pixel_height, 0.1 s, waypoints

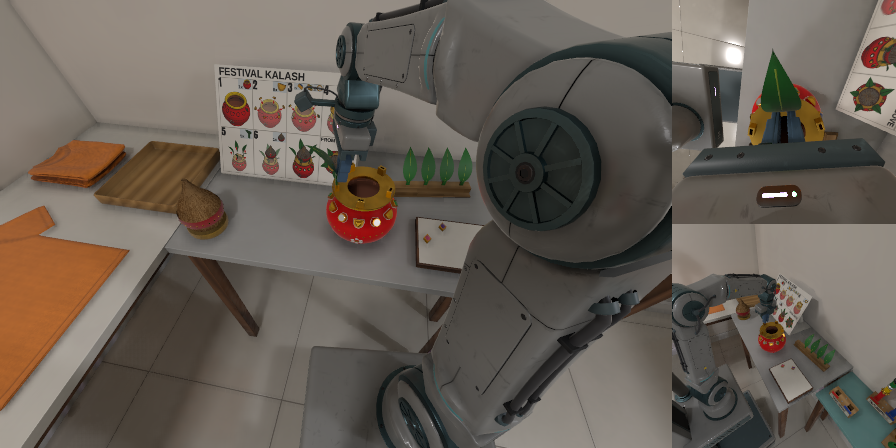R 12 366 441, -14 99 -2, -14 0 99, 9. Base. Camera 557, 0 77 64, 100 0 0

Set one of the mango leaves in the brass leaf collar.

R341175185499500500491 B500500500
